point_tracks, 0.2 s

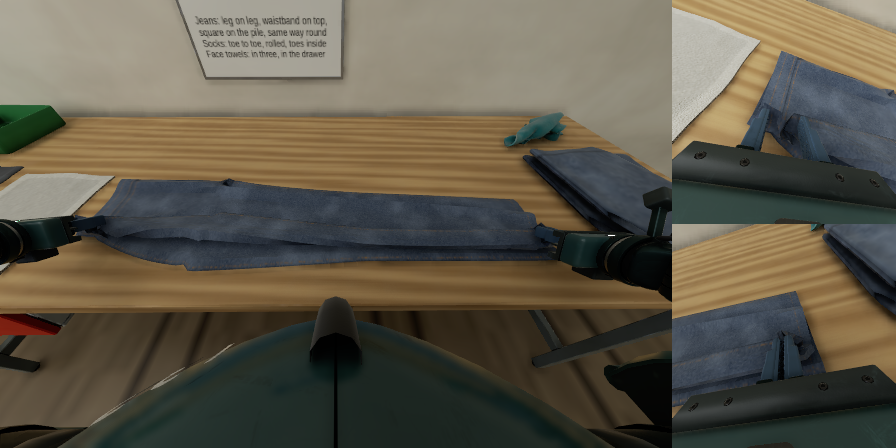R 414 17 442, 4 -22 97, 100 3 -4, 4. L -525 -4 467, -11 -22 97, 99 -10 9, 41. Base. Head 0 48. Camera 1213, 0 -67 -74
0: (617.3, 253.5, 0.325)
1: (539.0, 231.6, 0.442)
2: (551.5, 232.0, 0.441)
10: (8.4, 237.6, 0.351)
11: (99.2, 219.7, 0.470)
12: (67.4, 222.6, 0.464)
base: (0.000, 0.000, 0.000)
head: (-0.001, 0.837)

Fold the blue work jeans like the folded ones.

0: (617.3, 253.6, 0.325)
1: (540.1, 231.8, 0.442)
2: (550.6, 232.1, 0.441)
10: (1.4, 240.0, 0.343)
11: (97.8, 221.1, 0.463)
12: (60.6, 224.5, 0.456)
head: (-0.002, 0.837)
